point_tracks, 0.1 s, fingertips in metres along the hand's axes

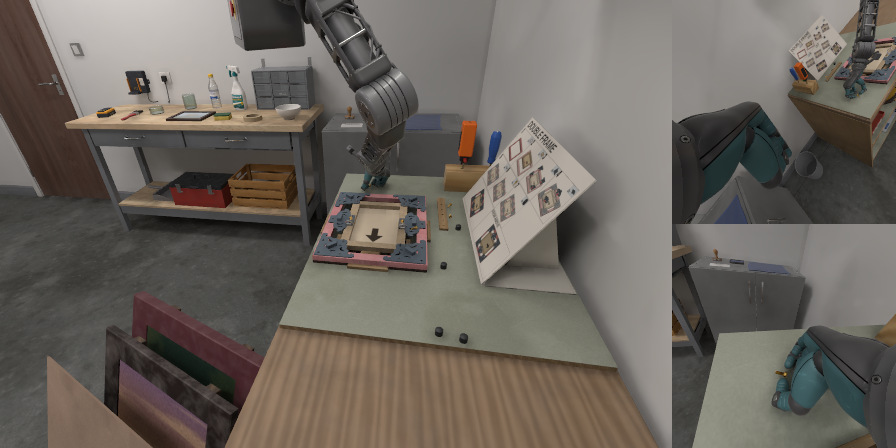R 119 -130 1257, -26 65 72, 68 -41 61, 10, tips 18 29 106, 18 65 108, 6 44 74, -10 40 66. L 58 -703 1440, 5 86 52, -80 -27 53, 0, tips 21 -44 80, 17 -48 125, 6 -44 75, -10 -40 66. Base. Camera 1392, -5 -85 -52
0: (380.0, 160.5, 1.171)
1: (365.7, 188.0, 1.248)
2: (370.8, 185.1, 1.266)
3 thumb: (0.018, 0.029, 0.106)
4 index: (0.018, 0.065, 0.108)
5 middle: (0.006, 0.044, 0.074)
6 ring: (-0.010, 0.040, 0.066)
10: (348.4, 17.7, 1.378)
11: (347.2, 51.6, 1.445)
12: (351.3, 51.6, 1.435)
13 thumb: (0.021, -0.044, 0.080)
14 index: (0.017, -0.048, 0.125)
15 middle: (0.006, -0.044, 0.075)
16 ring: (-0.010, -0.040, 0.066)
base: (0.000, 0.000, 0.000)

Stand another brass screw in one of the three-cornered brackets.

0: (380.0, 160.8, 1.172)
1: (366.3, 187.9, 1.251)
2: (370.2, 185.7, 1.265)
3 thumb: (0.018, 0.034, 0.106)
4 index: (0.019, 0.060, 0.108)
13 thumb: (0.021, -0.045, 0.080)
14 index: (0.017, -0.047, 0.124)
16 ring: (-0.010, -0.040, 0.067)
